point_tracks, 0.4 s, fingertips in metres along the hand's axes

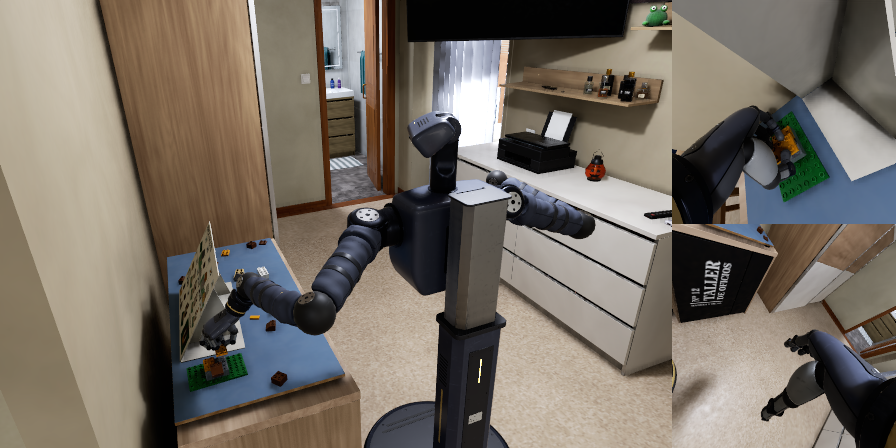R 499 2 1799, 4 92 40, -78 -22 59, 96, tips 15 -12 123, 21 106 124, 4 106 125, -13 107 122, -28 104 102. L -330 358 1324, 4 91 40, 95 -17 28, 7, tips 18 -32 107, 18 -63 108, 6 -45 63, -11 -43 56, -22 -41 51. Base. Camera 1681, -5 -91 -40
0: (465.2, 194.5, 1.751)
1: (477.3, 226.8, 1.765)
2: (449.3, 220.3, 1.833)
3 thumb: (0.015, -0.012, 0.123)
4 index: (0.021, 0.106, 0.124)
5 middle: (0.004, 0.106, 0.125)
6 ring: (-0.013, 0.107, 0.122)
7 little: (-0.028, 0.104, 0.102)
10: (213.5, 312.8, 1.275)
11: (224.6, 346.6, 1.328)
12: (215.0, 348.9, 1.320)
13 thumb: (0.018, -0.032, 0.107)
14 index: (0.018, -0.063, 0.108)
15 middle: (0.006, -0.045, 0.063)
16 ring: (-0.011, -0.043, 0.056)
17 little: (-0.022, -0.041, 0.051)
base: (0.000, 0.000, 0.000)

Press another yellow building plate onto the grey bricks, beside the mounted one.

0: (465.1, 194.5, 1.751)
1: (477.3, 226.7, 1.765)
2: (449.2, 220.2, 1.833)
10: (214.9, 319.0, 1.283)
11: (224.6, 352.6, 1.335)
12: (217.6, 354.5, 1.328)
13 thumb: (0.019, -0.045, 0.100)
14 index: (0.020, -0.051, 0.101)
